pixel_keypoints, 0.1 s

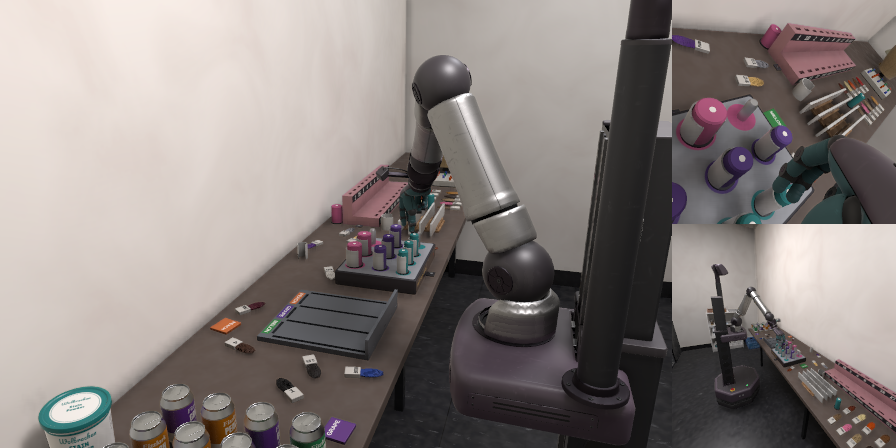R 198 1 1468, 5 94 33, -10 -33 94, 40, tips 15 19 124, 24 74 125, 6 74 125, -10 40 66, -22 39 60. Base. Camera 642, -3 -94 -33

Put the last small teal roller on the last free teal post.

R572435500574506497569493502t500499500i500500500m500501500r500501500l500500500 B500495500
